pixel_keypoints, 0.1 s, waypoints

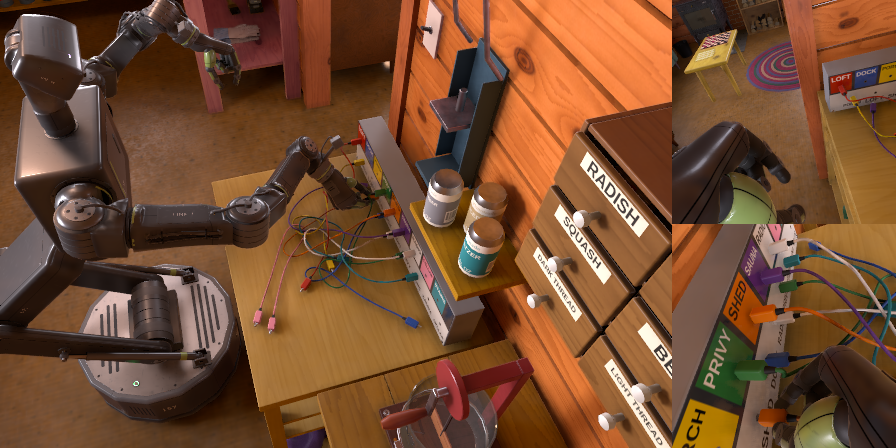R 90 -74 1430, 74 7 66, 19 93 -32, 0, tips 9 37 123, 16 59 126, 7 45 63, -10 43 56, -22 42 51. L -283 -373 1407, 18 83 52, -86 39 -32, 12, tips 15 -27 124, 15 -66 125, 6 -43 74, -10 -40 66, -21 -40 59. Base. Camera 1125, 1 -62 -78

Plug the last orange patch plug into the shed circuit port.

R501449501534452501534459503t509530486i506466482r500500500l501500500 L380219501389289501397286500t500501500i500500500m500500500r500500500l500500500 B500500500
